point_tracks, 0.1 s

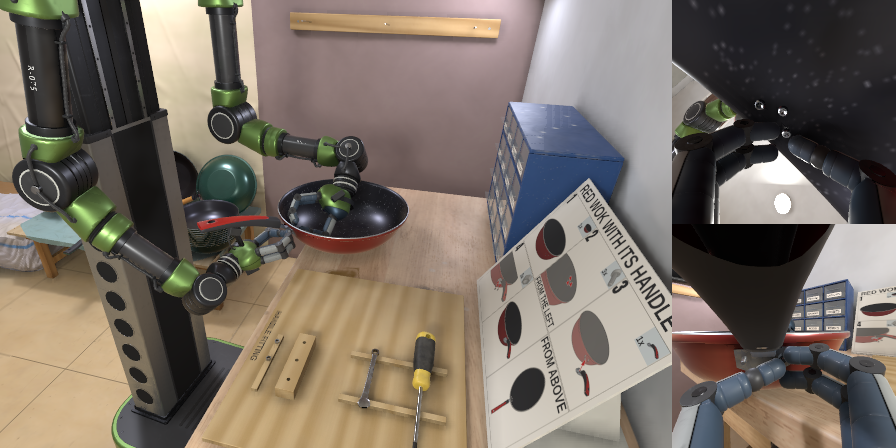R -101 22 974, 88 -43 20, 38 38 -84, 0, tips 0 -7 129, 12 8 131, -12 2 128. L -94 8 970, -78 54 -30, 59 80 -10, 8, tips 0 13 129, 12 -12 131, -12 -12 130. Base. Camera 1439, 2 -87 -49
0: (243.1, 255.6, 0.951)
1: (289.9, 230.7, 0.983)
2: (292.4, 234.2, 0.966)
3: (0.000, -0.007, 0.129)
4: (0.012, 0.008, 0.131)
5: (-0.012, 0.002, 0.128)
10: (335.2, 199.1, 1.006)
11: (297.8, 231.4, 0.968)
12: (290.7, 221.7, 0.971)
13: (0.000, 0.013, 0.129)
14: (0.012, -0.012, 0.131)
15: (-0.012, -0.012, 0.130)
base: (0.000, 0.000, 0.000)

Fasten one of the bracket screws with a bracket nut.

0: (243.3, 255.4, 0.950)
1: (290.1, 230.6, 0.983)
2: (292.6, 234.1, 0.966)
3: (0.000, -0.001, 0.125)
4: (0.012, -0.002, 0.125)
5: (-0.012, 0.001, 0.127)
10: (334.2, 198.0, 1.008)
11: (298.4, 232.5, 0.975)
12: (292.6, 223.1, 0.964)
